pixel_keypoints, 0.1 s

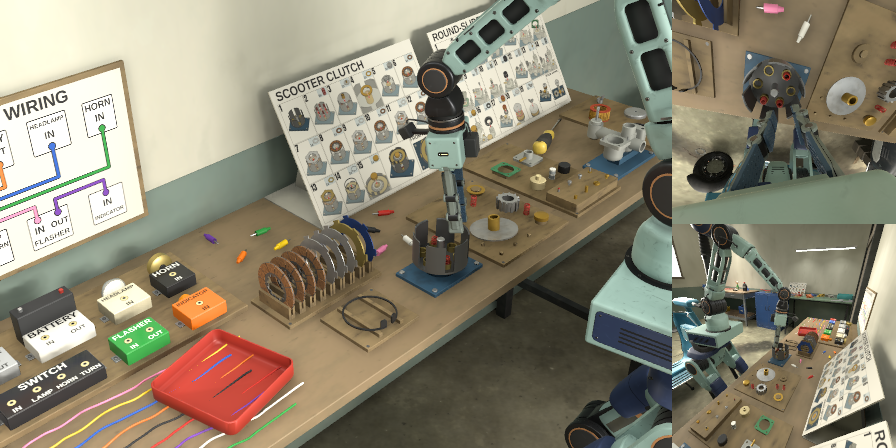R 223 -13 1584, 17 86 49, 30 -51 80, 28. Base. Camera 1778, -2 -85 -53

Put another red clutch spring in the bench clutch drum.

R632380513632476514637457513 B500500500
